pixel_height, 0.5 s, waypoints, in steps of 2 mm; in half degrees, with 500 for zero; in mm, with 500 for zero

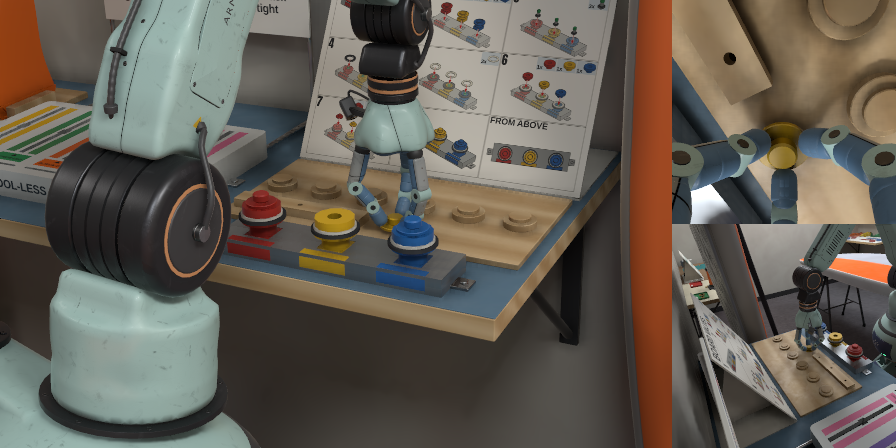R 50 551 1266, 0 100 0, 99 0 11, 22, tips 0 -19 147, 17 10 147, -17 10 147. Camera 1431, -2 41 91, 100 4 0

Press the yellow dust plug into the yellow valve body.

R388183461500500500486t500514493i483490490m517490490
